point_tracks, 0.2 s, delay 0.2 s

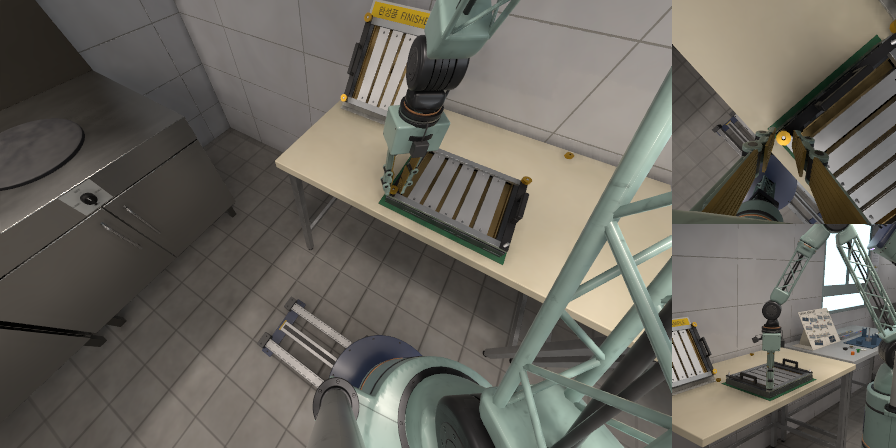R 180 -117 716, 0 51 86, 99 -12 8, 34. Base. Camera 634, 0 -51 -86
0: (404.0, 154.7, 0.613)
1: (385.3, 185.7, 0.714)
2: (402.4, 183.8, 0.718)
base: (0.000, 0.000, 0.000)

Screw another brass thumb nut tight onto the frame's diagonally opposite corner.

0: (403.6, 154.7, 0.613)
1: (388.3, 189.6, 0.706)
2: (399.2, 179.9, 0.725)
